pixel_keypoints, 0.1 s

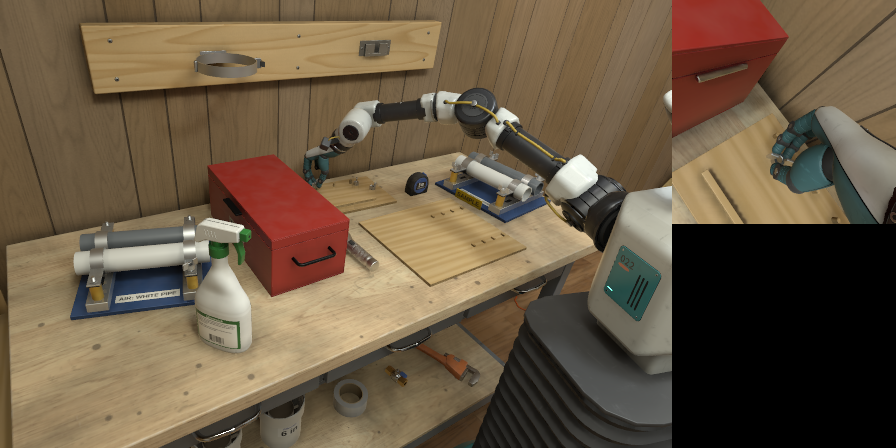R -59 -122 1315, -8 85 53, -80 -37 47, 8, tips 15 35 125, 24 59 125, 6 58 125, -10 41 57, -21 41 52. Base. Camera 666, 8 -84 -53

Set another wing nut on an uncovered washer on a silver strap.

R486352458486415462480411459t501513496i499495498m500493497r500500500l500501499 B500500500
